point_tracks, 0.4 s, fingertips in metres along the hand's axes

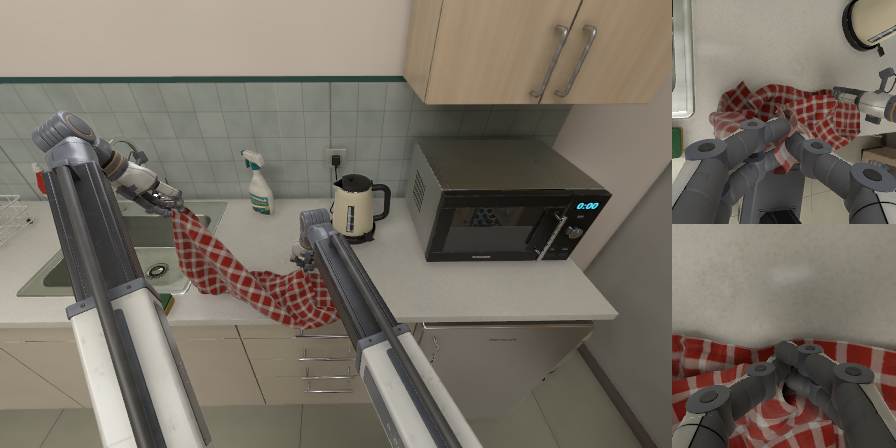R -102 129 938, -20 55 81, 98 13 16, 0, tips 0 -4 146, 12 1 147, -12 8 146. L -386 -36 715, 38 49 79, 92 -26 -28, 0, tips 0 10 145, 12 -4 146, -12 -4 146. Camera 763, 0 -77 -63
0: (307.6, 245.2, 0.841)
1: (299.5, 263.3, 0.937)
2: (305.8, 264.0, 0.940)
3 thumb: (0.000, -0.004, 0.146)
4 index: (0.012, 0.001, 0.147)
5 middle: (-0.012, 0.008, 0.146)
10: (129.3, 178.1, 0.621)
11: (178.5, 207.1, 0.712)
12: (172.1, 209.4, 0.718)
13 thumb: (0.000, 0.010, 0.145)
14 index: (0.012, -0.004, 0.146)
15 middle: (-0.012, -0.004, 0.146)

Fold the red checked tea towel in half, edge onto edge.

0: (320.9, 225.8, 0.785)
1: (313.9, 247.1, 0.884)
2: (320.6, 247.6, 0.886)
3 thumb: (0.000, 0.008, 0.140)
4 index: (0.012, -0.008, 0.143)
5 middle: (-0.012, 0.000, 0.143)
10: (148.4, 175.8, 0.626)
11: (191.0, 204.5, 0.725)
12: (184.0, 206.2, 0.729)
13 thumb: (0.000, -0.001, 0.140)
14 index: (0.012, 0.004, 0.142)
15 middle: (-0.012, 0.003, 0.143)
